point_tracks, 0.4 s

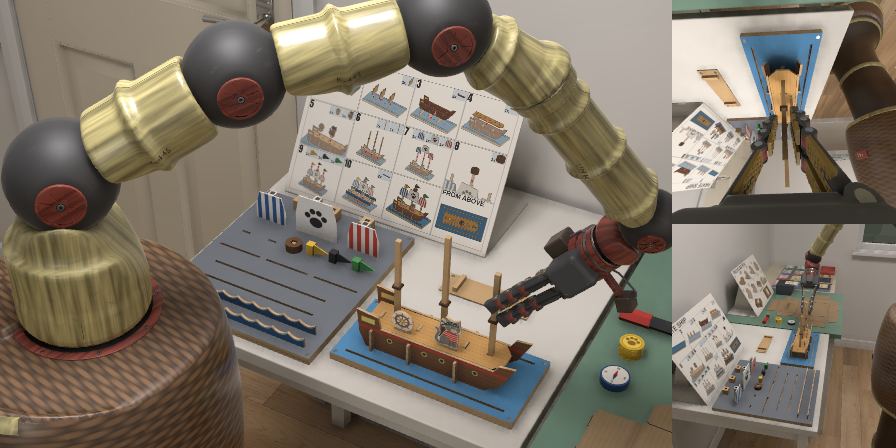R 248 114 1618, -55 43 72, -51 51 -69, 20. Base. Camera 1207, -2 -81 -59
0: (564.5, 269.0, 1.532)
1: (512.4, 294.4, 1.632)
2: (501.2, 310.1, 1.604)
base: (0.000, 0.000, 0.000)

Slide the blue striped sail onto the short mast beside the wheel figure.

0: (627.2, 265.4, 1.473)
1: (569.0, 291.9, 1.573)
2: (558.5, 308.1, 1.545)
